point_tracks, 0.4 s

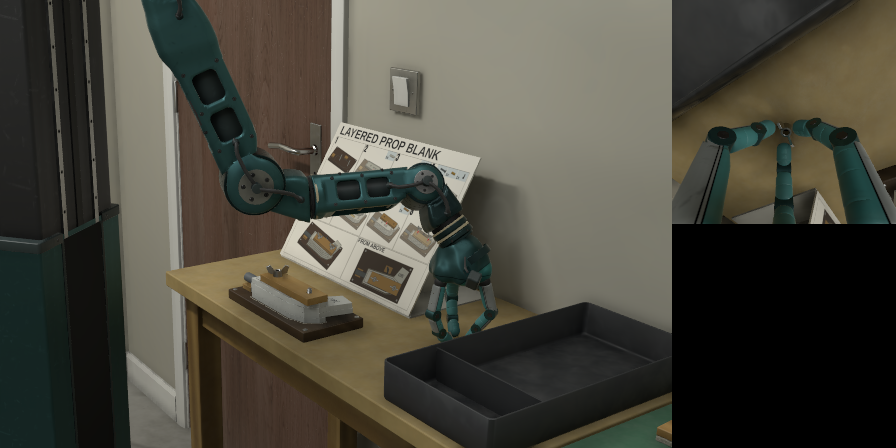R 193 173 1532, -1 96 27, -91 -12 40, 25, tips 0 -21 152, 18 10 152, -18 10 152. Base. Camera 607, 1 -96 -27
0: (459.5, 260.0, 1.499)
1: (469.6, 334.1, 1.523)
2: (442.6, 329.3, 1.541)
3: (0.000, -0.021, 0.152)
4: (0.018, 0.010, 0.152)
5: (-0.018, 0.010, 0.152)
base: (0.000, 0.000, 0.000)

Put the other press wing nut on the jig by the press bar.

0: (459.2, 264.5, 1.501)
1: (469.4, 338.4, 1.525)
2: (442.5, 333.7, 1.543)
3: (0.000, -0.020, 0.152)
5: (-0.017, 0.010, 0.152)
